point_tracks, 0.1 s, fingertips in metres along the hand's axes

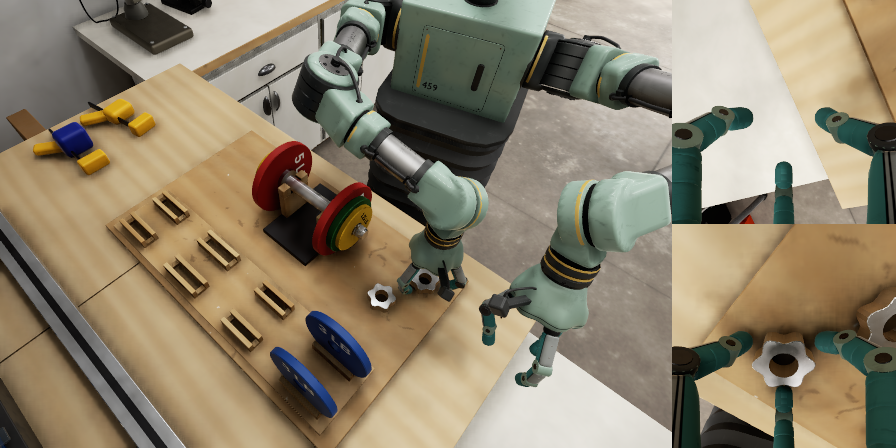R 175 108 803, -1 59 81, -87 -40 28, 64, tips 0 -40 147, 34 20 147, -34 20 147. L 260 186 587, -15 83 54, -78 -44 45, 63, tips 0 40 147, 34 -20 146, -34 -20 147. Base. Camera 738, 1 -59 -81
0: (436.9, 244.5, 0.706)
1: (444.0, 287.3, 0.791)
2: (404.3, 268.6, 0.815)
3 thumb: (0.000, -0.040, 0.147)
4 index: (0.034, 0.020, 0.147)
5 middle: (-0.034, 0.020, 0.147)
10: (552.6, 290.5, 0.523)
11: (488.5, 335.8, 0.606)
12: (545.1, 369.5, 0.569)
13 thumb: (0.000, 0.040, 0.147)
14 index: (0.034, -0.020, 0.146)
15 middle: (-0.034, -0.020, 0.147)
base: (0.000, 0.000, 0.000)

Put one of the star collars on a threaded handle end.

0: (436.6, 244.8, 0.707)
1: (443.1, 287.3, 0.792)
2: (404.6, 269.1, 0.815)
3 thumb: (0.000, -0.036, 0.147)
4 index: (0.030, 0.018, 0.147)
5 middle: (-0.030, 0.018, 0.147)
10: (552.6, 290.6, 0.523)
11: (488.5, 336.0, 0.606)
12: (545.3, 369.7, 0.569)
13 thumb: (0.000, 0.041, 0.147)
14 index: (0.035, -0.020, 0.146)
